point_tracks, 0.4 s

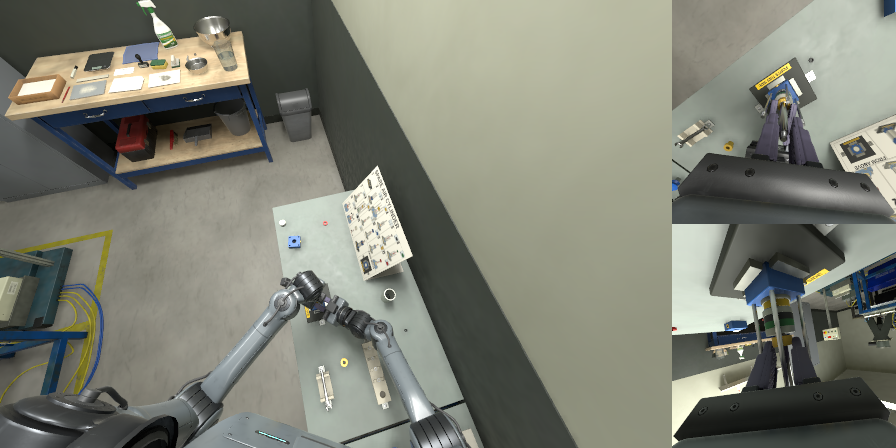R -77 299 884, -79 -22 58, -50 78 -38, 24. L -79 266 819, 0 44 90, 47 -79 39, 19. Base. Head 15 64. Camera 1033, 0 -44 -90
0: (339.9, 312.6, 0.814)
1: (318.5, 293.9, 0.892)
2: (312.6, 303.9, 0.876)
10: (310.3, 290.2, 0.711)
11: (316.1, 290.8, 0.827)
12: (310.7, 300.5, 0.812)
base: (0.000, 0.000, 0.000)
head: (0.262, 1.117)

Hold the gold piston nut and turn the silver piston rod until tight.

0: (339.9, 312.5, 0.814)
1: (317.8, 294.9, 0.890)
2: (313.3, 302.7, 0.877)
10: (309.9, 290.1, 0.711)
11: (318.6, 294.4, 0.821)
12: (308.2, 296.7, 0.817)
head: (0.264, 1.117)
